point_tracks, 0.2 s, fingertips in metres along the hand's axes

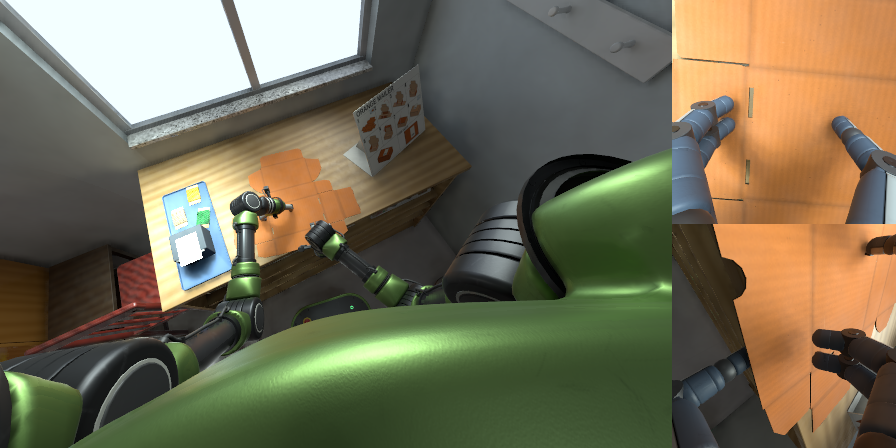R -75 47 929, -19 -25 95, -23 -93 -29, 48, tips 0 -33 129, 12 32 131, -12 32 131. L -248 -46 949, -12 14 98, 95 -26 15, 97, tips 0 57 146, 12 -56 147, -12 -57 146. Base. Camera 1647, 0 -41 -91
0: (320.7, 244.1, 0.815)
1: (318.9, 241.9, 0.939)
2: (314.8, 226.8, 0.919)
3 thumb: (0.000, -0.033, 0.129)
4 index: (0.012, 0.032, 0.131)
5 middle: (-0.012, 0.032, 0.131)
10: (272.0, 206.1, 0.831)
11: (290.0, 208.8, 0.958)
12: (262.6, 215.7, 0.940)
13 thumb: (0.000, 0.057, 0.146)
14 index: (0.012, -0.056, 0.147)
15 middle: (-0.012, -0.057, 0.146)
base: (0.000, 0.000, 0.000)

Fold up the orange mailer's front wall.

0: (320.1, 242.0, 0.798)
1: (318.4, 240.1, 0.922)
2: (314.2, 224.8, 0.903)
4 index: (0.012, 0.032, 0.130)
5 middle: (-0.012, 0.032, 0.130)
10: (273.1, 207.2, 0.840)
11: (290.3, 210.2, 0.968)
12: (263.0, 216.9, 0.947)
14 index: (0.012, -0.057, 0.146)
15 middle: (-0.012, -0.056, 0.146)
